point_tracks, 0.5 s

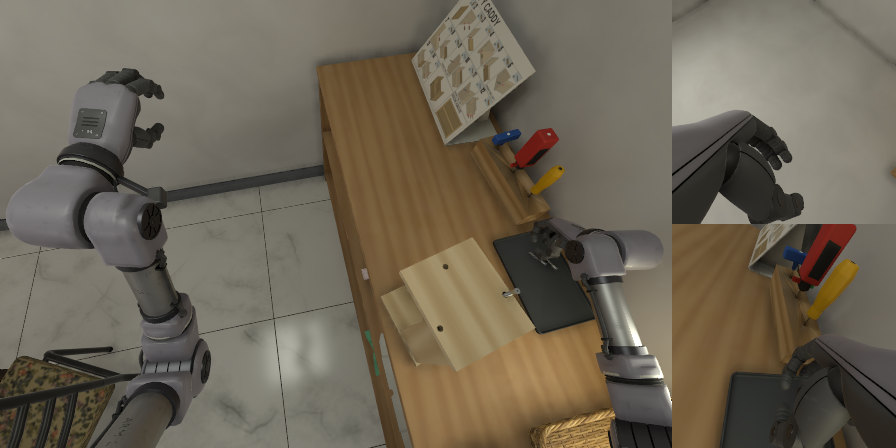R 514 59 757, -15 51 84, 25 -81 54, 6, tips 16 32 108, 22 61 110, 5 44 74, -11 40 67, -27 38 60. L -293 -183 474, -4 -40 91, -9 91 40, 36, tips 15 -21 124, 23 -72 125, 5 -73 125, -13 -72 122, -34 -74 110. Base. Head 0 66. Camera 1570, 0 -41 -91
0: (573.0, 221.7, 0.656)
1: (534.6, 250.0, 0.750)
2: (533.5, 241.5, 0.764)
3: (0.016, 0.032, 0.108)
4: (0.022, 0.061, 0.110)
5: (0.005, 0.044, 0.074)
6: (-0.011, 0.040, 0.067)
7: (-0.027, 0.038, 0.060)
10: (102.6, 115.1, 0.364)
11: (156.4, 128.4, 0.485)
12: (151.0, 91.1, 0.463)
13: (0.015, -0.021, 0.124)
14: (0.023, -0.072, 0.125)
15: (0.005, -0.073, 0.125)
16: (-0.013, -0.072, 0.122)
17: (-0.034, -0.074, 0.110)
base: (0.000, 0.000, 0.000)
head: (0.000, 1.150)

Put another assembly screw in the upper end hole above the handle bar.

0: (592.8, 237.9, 0.663)
1: (550.3, 260.6, 0.763)
2: (554.9, 255.0, 0.773)
3: (0.015, 0.032, 0.108)
4: (0.022, 0.062, 0.110)
5: (0.005, 0.043, 0.074)
10: (102.5, 114.9, 0.364)
11: (156.3, 128.3, 0.485)
12: (150.9, 91.1, 0.463)
15: (0.005, -0.074, 0.125)
16: (-0.013, -0.073, 0.122)
17: (-0.033, -0.074, 0.110)
